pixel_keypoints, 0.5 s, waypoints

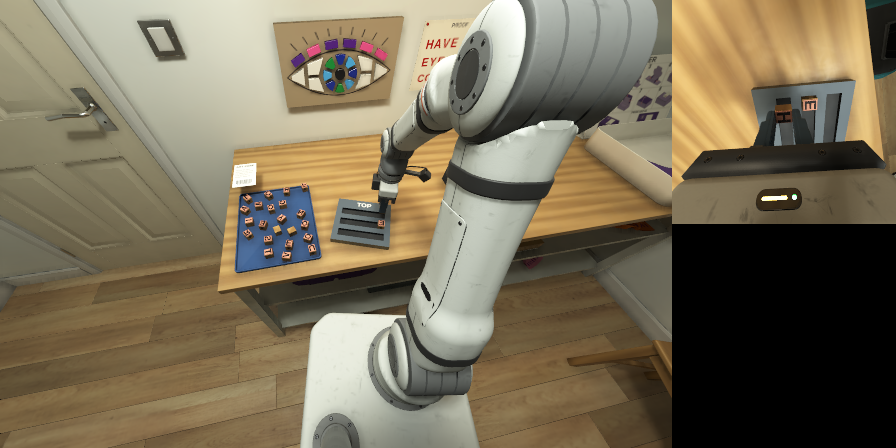R 147 -58 729, 0 59 81, -17 79 -58, 23. Camera 620, 0 -59 -80

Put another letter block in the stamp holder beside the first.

R552436527545474514544481533
